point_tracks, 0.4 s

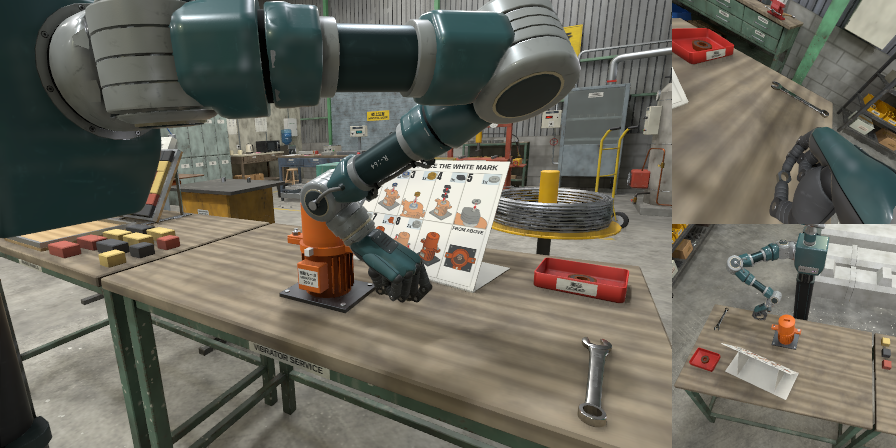R 113 132 643, 15 90 40, 84 9 -53, 5, tips 18 32 107, 18 60 109, 7 45 63, -10 42 56, -22 42 51. Base. Camera 1190, -4 -97 -23
0: (394.8, 237.9, 0.595)
1: (394.0, 298.4, 0.650)
2: (407.8, 301.4, 0.636)
3: (0.018, 0.032, 0.107)
4: (0.018, 0.060, 0.109)
5: (0.007, 0.045, 0.063)
6: (-0.010, 0.042, 0.056)
7: (-0.022, 0.042, 0.051)
base: (0.000, 0.000, 0.000)

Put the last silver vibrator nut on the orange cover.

0: (388.7, 206.6, 0.626)
1: (379.8, 268.0, 0.677)
2: (390.5, 267.1, 0.680)
3: (0.018, 0.035, 0.105)
4: (0.019, 0.054, 0.106)
6: (-0.011, 0.042, 0.056)
